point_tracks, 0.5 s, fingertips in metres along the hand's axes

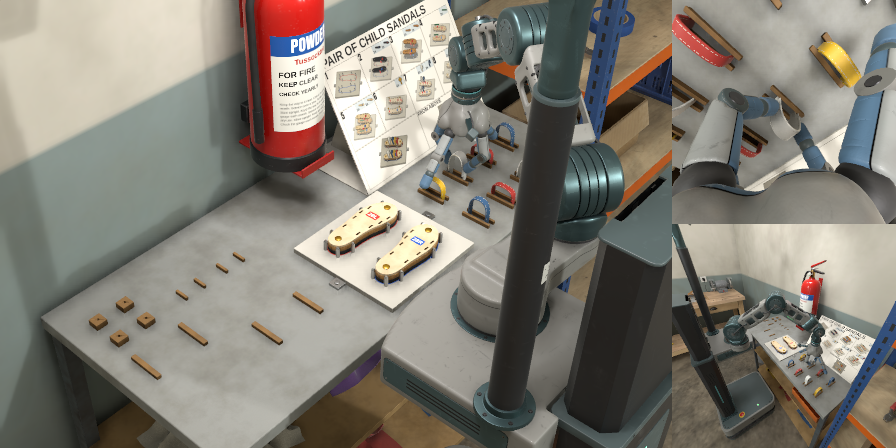R 260 -130 2085, 0 77 63, -74 -43 52, 29, tips 0 -21 155, 118 0 143, 0 27 157, -118 0 143. Base. Camera 1263, 0 -77 -63
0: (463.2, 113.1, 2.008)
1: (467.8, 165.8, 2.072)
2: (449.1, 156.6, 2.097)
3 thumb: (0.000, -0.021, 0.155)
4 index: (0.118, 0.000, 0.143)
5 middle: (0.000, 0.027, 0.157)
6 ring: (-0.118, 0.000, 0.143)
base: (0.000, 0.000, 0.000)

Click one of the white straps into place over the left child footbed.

0: (453.5, 97.7, 1.958)
1: (455.7, 150.8, 2.025)
2: (442.3, 144.4, 2.043)
3 thumb: (0.000, 0.008, 0.137)
4 index: (0.106, 0.000, 0.152)
5 middle: (0.000, -0.021, 0.121)
6 ring: (-0.105, 0.000, 0.153)
